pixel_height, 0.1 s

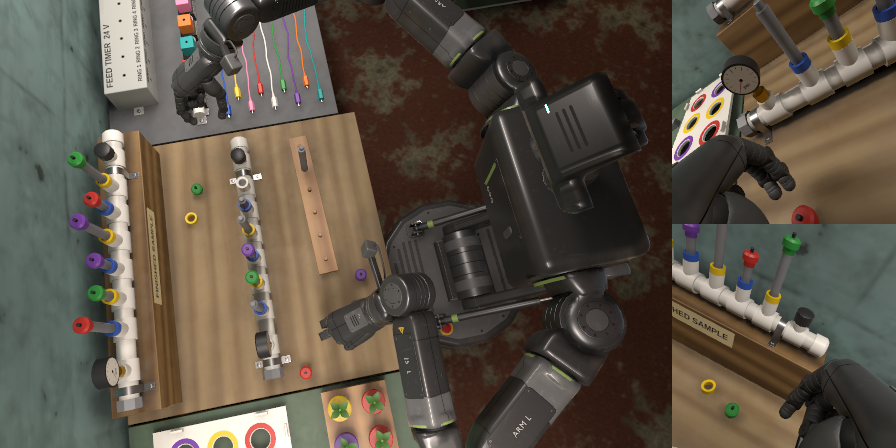R -253 793 450, 7 96 -27, -97 1 -24, 25, tips 16 19 124, 15 75 125, 6 44 74, -10 41 66, -21 39 59. L 22 941 62, 0 100 0, 90 0 44, 40, tips 15 -19 124, 24 -74 125, 6 -75 125, -10 -41 66, -22 -39 59. Base. Camera 991, 0 96 28, 100 0 0

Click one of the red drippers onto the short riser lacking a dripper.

R199096209503505501500t500500500m500500500r500500500l500499500 L344320050500500500499t500500500i500501500m500500500r500500500l501500500 B500500500
